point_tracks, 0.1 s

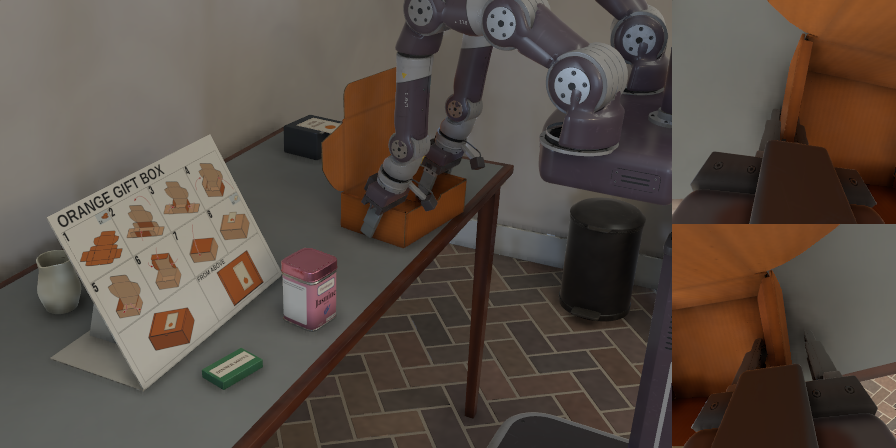R 216 -76 1969, -27 80 54, 60 -30 74, 56. L 75 8 1808, -31 73 61, 62 -33 71, 14. Base. Camera 1579, 0 -90 -43
0: (446.7, 145.8, 1.904)
1: (420.4, 194.6, 1.941)
2: (437.3, 185.5, 1.997)
10: (390.2, 183.6, 1.734)
11: (375.2, 224.0, 1.820)
12: (365.7, 229.3, 1.796)
base: (0.000, 0.000, 0.000)

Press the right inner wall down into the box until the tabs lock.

0: (446.9, 146.7, 1.905)
1: (420.9, 195.5, 1.942)
2: (437.7, 186.5, 1.998)
10: (391.0, 189.4, 1.738)
11: (374.2, 228.6, 1.823)
12: (365.7, 233.4, 1.802)
